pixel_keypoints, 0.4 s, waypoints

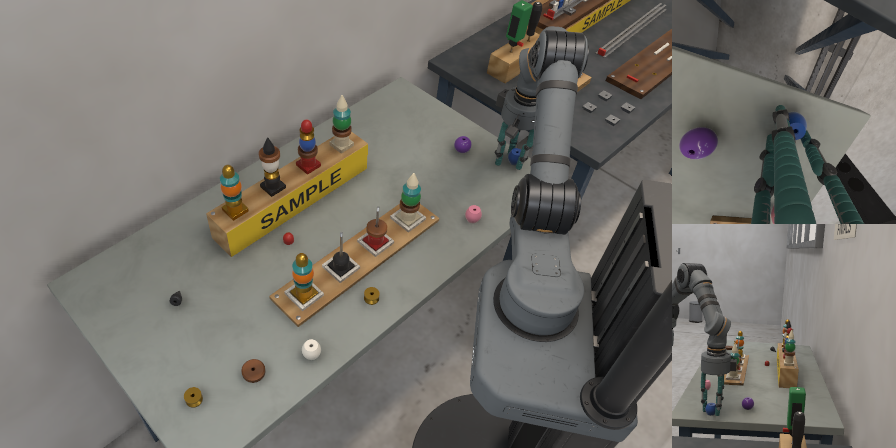R 459 -173 1669, 0 65 76, 97 -18 15, 46. Base. Camera 2027, 0 -65 -76

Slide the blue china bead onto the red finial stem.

R656328415638392416656380423 B500500500
